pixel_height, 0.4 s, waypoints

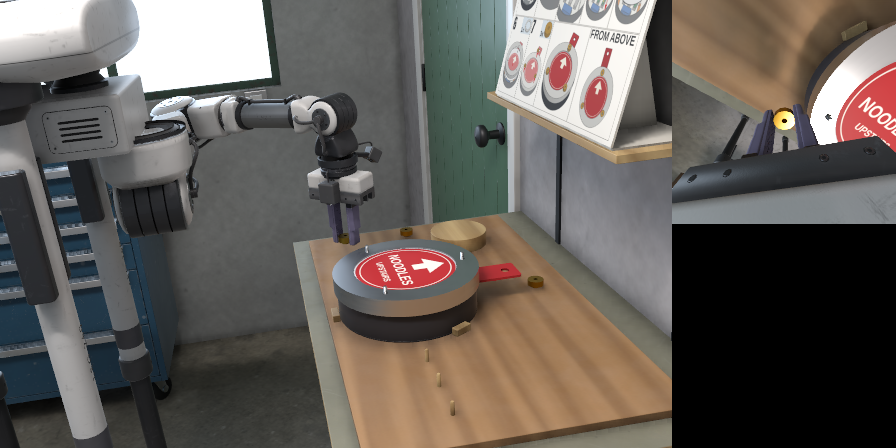R -27 463 1163, 1 100 0, 82 0 -58, 25. Base. Camera 564, -3 35 94, 100 10 0

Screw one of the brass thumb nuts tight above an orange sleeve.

R358225131499407500476 B500500500
